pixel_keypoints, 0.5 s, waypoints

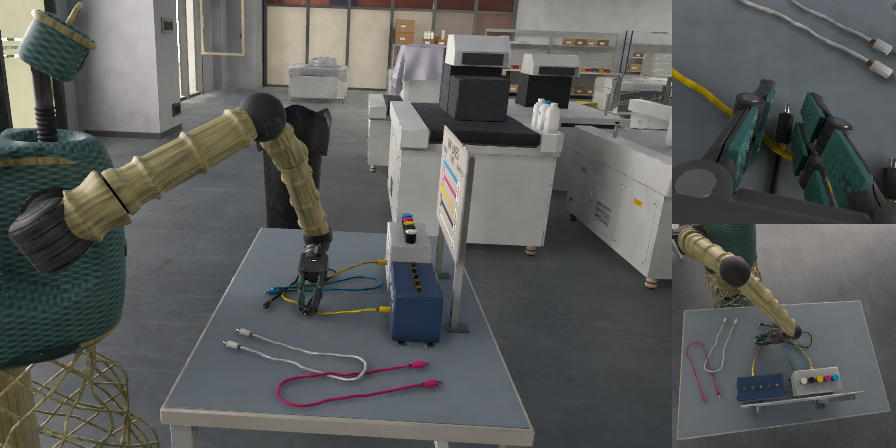R -75 210 1613, -9 76 -64, -100 -5 8, 26. Base. Camera 726, 3 -95 -30

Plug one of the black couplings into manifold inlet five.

R477562503479615503465614503 B500500500
